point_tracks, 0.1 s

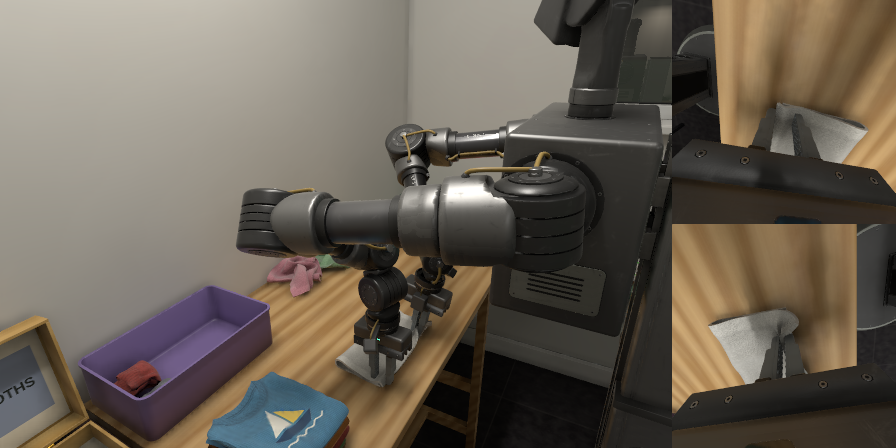R 201 251 1078, -10 88 46, 81 34 -48, 6. L 98 318 931, 3 93 37, -83 -19 53, 24. Base. Camera 662, -4 -93 -37
0: (426.7, 285.5, 1.023)
1: (412.3, 323.2, 1.085)
2: (421.9, 328.0, 1.072)
10: (381.7, 325.7, 0.886)
11: (372.1, 369.6, 0.943)
12: (390.7, 377.3, 0.919)
base: (0.000, 0.000, 0.000)

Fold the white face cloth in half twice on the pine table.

0: (426.5, 286.0, 1.024)
1: (412.3, 323.7, 1.085)
2: (421.8, 328.4, 1.073)
10: (379.1, 325.6, 0.888)
11: (370.9, 369.6, 0.944)
12: (388.0, 376.7, 0.922)
